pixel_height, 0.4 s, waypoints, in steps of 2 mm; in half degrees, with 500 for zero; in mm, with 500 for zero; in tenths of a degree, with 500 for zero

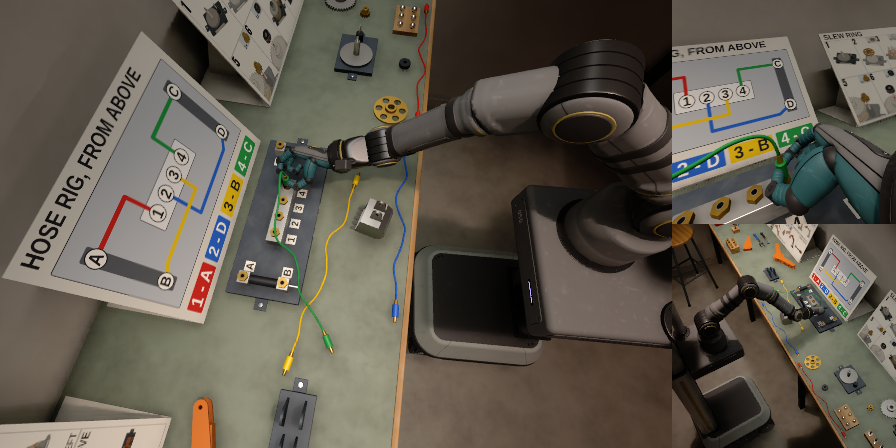R -100 602 342, -64 56 -53, -67 -6 74, 3, tips 16 27 90, 15 47 91, 5 37 53. Base. Camera 1476, 1 92 38, 100 -1 0

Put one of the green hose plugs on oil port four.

R283182437500500500505t500496500i500504500m500500500 B500500500
